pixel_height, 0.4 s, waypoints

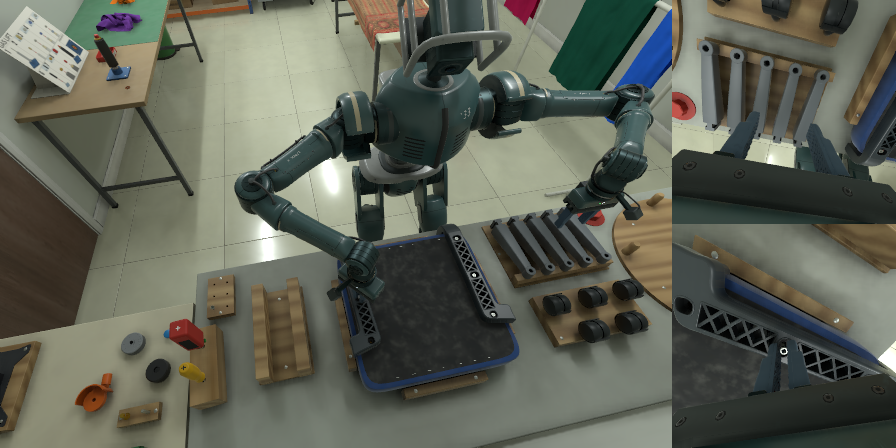R 39 851 359, 0 100 0, -78 0 63, 10. L 618 746 523, 0 100 0, -98 0 -19, 60. Base. Camera 968, -2 82 58, 100 3 0

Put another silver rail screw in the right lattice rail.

R359295117500500500550 B500500500
